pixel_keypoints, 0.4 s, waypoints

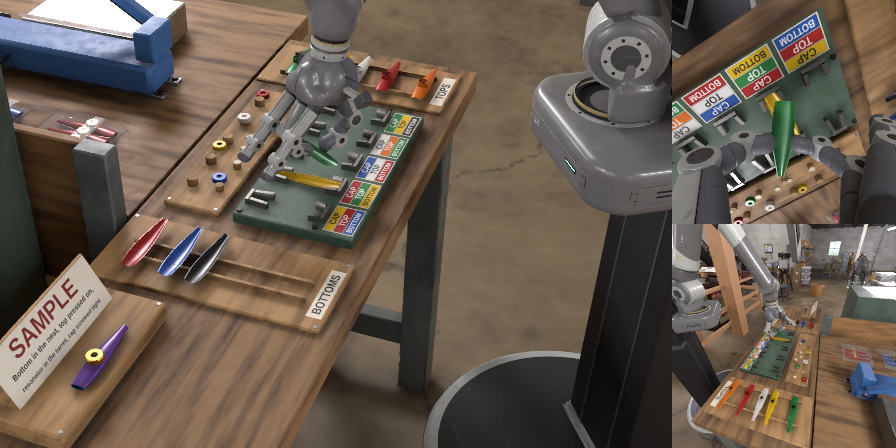R -35 -120 1679, -14 82 55, -79 25 -57, 16, tips 0 -22 158, 30 113 166, 0 17 160, -30 116 164. Base. Camera 976, 1 -80 -60

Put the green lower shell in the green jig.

R506257555501350549496355552t500502499i500501499m500497499r500500500 B500500500
